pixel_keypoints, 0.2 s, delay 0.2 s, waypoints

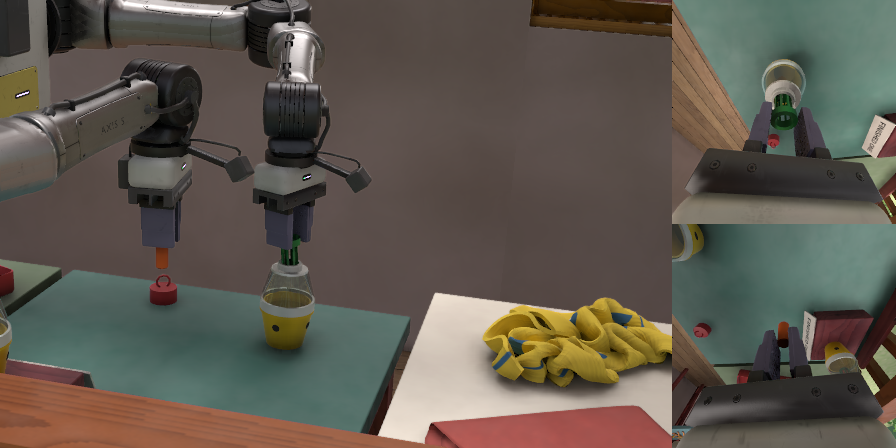R -211 12 1217, -5 95 32, -10 31 -94, 14. L -64 14 1373, -4 95 32, -58 23 -78, 30. Base. Camera 616, 5 -95 -32

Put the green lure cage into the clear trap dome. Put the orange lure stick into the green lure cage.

R324368501328506499321518502 L455415506438550503465533509
